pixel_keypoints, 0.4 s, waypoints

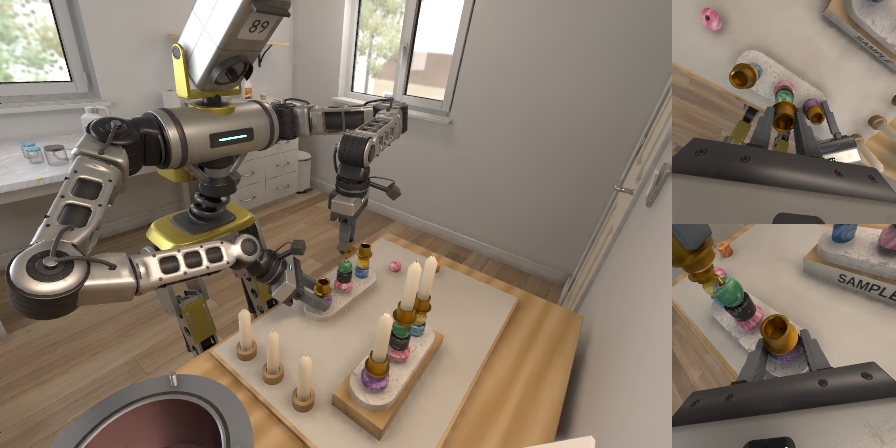R -32 163 761, 73 52 44, 17 48 -86, 45. L 24 40 763, -7 88 47, -36 42 -83, 28. Base. Camera 1372, 7 -88 -47

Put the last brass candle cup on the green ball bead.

R441571500483597495487620506 L517459508510536521512530491 B500500500
